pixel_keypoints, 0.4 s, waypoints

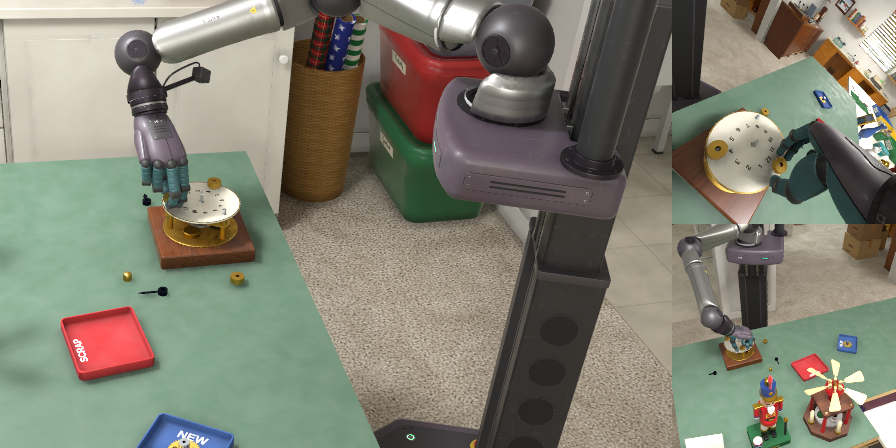R -278 -50 1663, -10 83 55, 47 52 -71, 29, tips 15 25 124, 23 69 126, 6 69 125, -10 40 66, -21 39 59. Base. Camera 977, 11 -84 -54

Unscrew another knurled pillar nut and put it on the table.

R336359500342446498328461501t500504500i500494500m500496500r500500500l500500500 B499500500
